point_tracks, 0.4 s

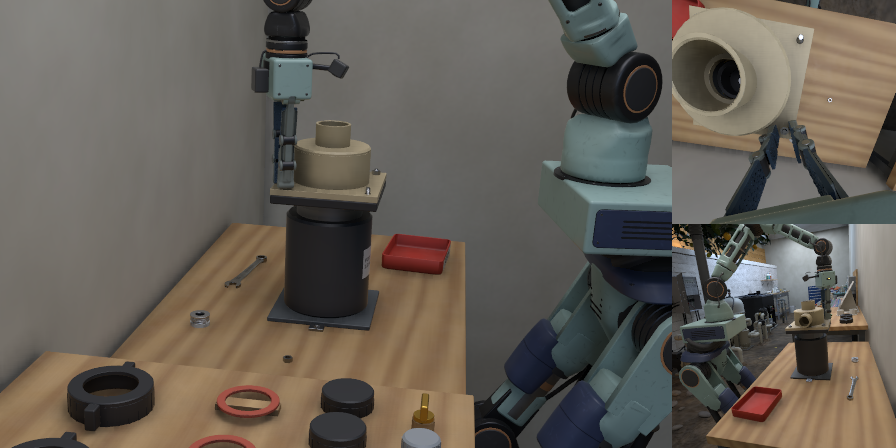R -83 -81 1396, -4 96 29, 28 29 -92, 20. Camera 571, 4 -96 -28
0: (284.4, 95.7, 1.362)
1: (279.6, 168.6, 1.415)
2: (285.4, 174.5, 1.378)

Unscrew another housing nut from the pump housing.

0: (284.4, 95.7, 1.362)
1: (281.0, 170.0, 1.406)
2: (283.9, 173.0, 1.387)
